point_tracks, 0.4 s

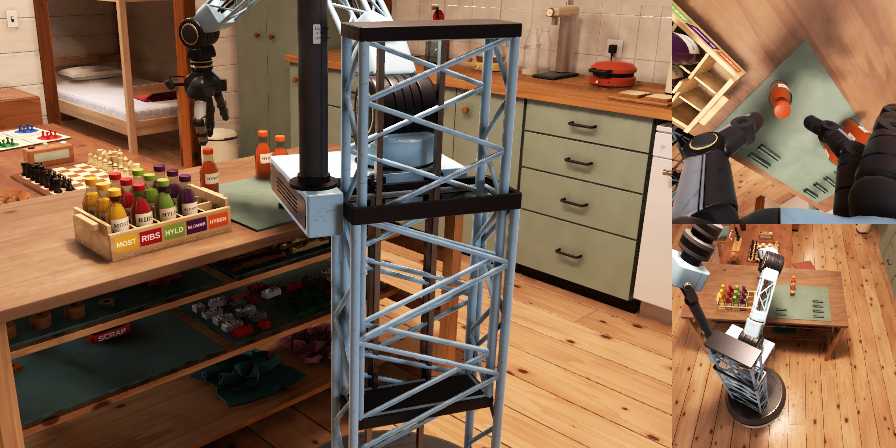R -361 -254 2138, 0 92 40, 6 -40 92, 54, tips 0 -40 176, 30 123 158, 0 38 178, -30 125 157. Base. Camera 1464, 0 -95 -33
0: (202.4, 89.4, 2.091)
1: (202.4, 135.8, 2.104)
2: (208.2, 128.1, 2.172)
3: (0.000, -0.040, 0.176)
4: (0.030, 0.123, 0.158)
5: (0.000, 0.038, 0.178)
6: (-0.030, 0.125, 0.157)
base: (0.000, 0.000, 0.000)

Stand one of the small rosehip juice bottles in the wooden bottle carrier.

0: (203.0, 99.8, 2.099)
1: (203.7, 145.1, 2.120)
2: (208.3, 138.8, 2.173)
3: (0.000, -0.030, 0.176)
4: (0.030, 0.125, 0.157)
5: (0.000, 0.028, 0.178)
6: (-0.030, 0.124, 0.157)
